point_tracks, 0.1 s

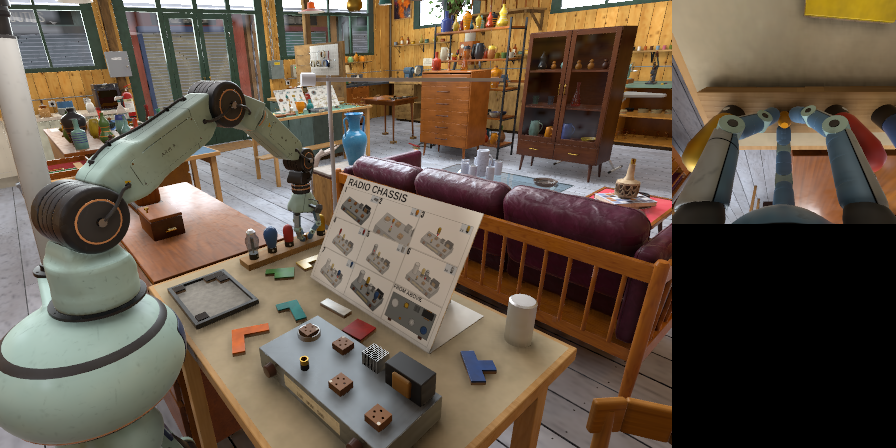R -101 37 1316, 5 93 37, -99 10 -12, 14, tips 0 -14 147, 13 8 147, -13 7 147. Base. Camera 565, -5 -92 -38
0: (301.1, 199.4, 1.271)
1: (309.1, 233.8, 1.318)
2: (298.8, 234.8, 1.314)
3: (0.000, -0.014, 0.147)
4: (0.013, 0.008, 0.147)
5: (-0.013, 0.007, 0.147)
base: (0.000, 0.000, 0.000)

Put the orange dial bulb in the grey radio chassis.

0: (301.1, 199.4, 1.271)
1: (307.0, 234.0, 1.317)
2: (300.9, 234.6, 1.315)
3: (0.000, -0.014, 0.146)
4: (0.013, 0.008, 0.146)
5: (-0.008, 0.005, 0.147)
